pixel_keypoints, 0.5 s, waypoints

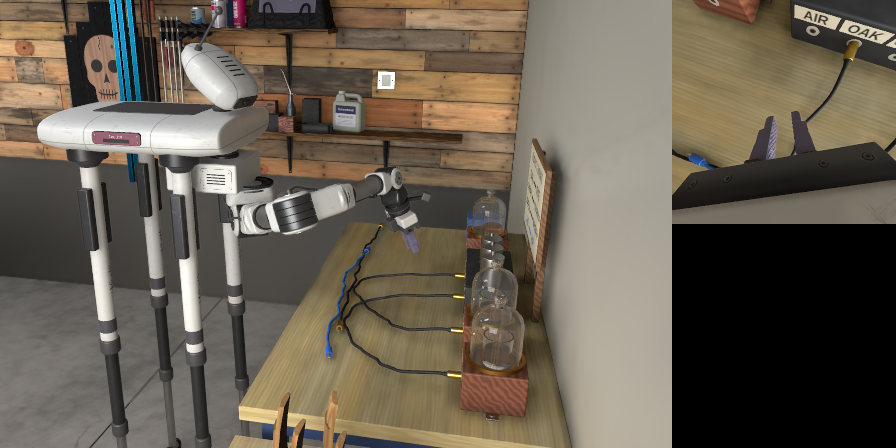R 220 65 1795, 36 83 42, 34 30 -89, 22. Base. Camera 728, 1 -95 -32

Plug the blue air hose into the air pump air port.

R538470535540515540553519548 B500500500
